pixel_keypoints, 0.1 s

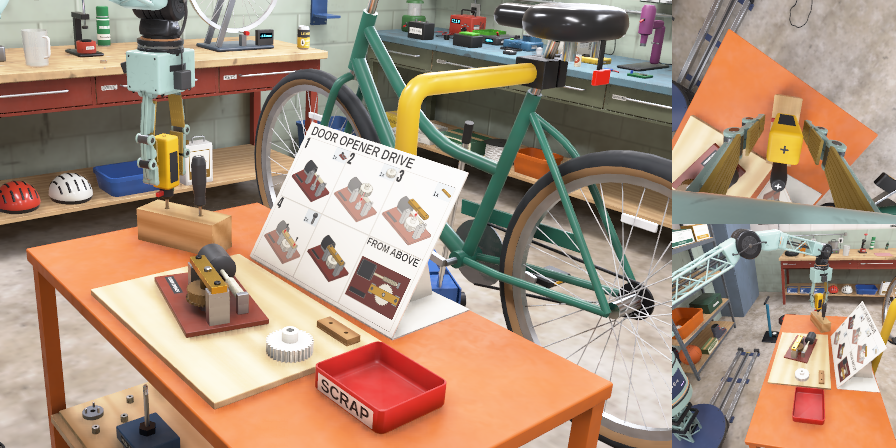R -353 -115 1614, -4 94 34, 43 -29 85, 76. Camera 1474, 4 -94 -35

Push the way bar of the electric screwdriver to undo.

R328351506315444507344427507
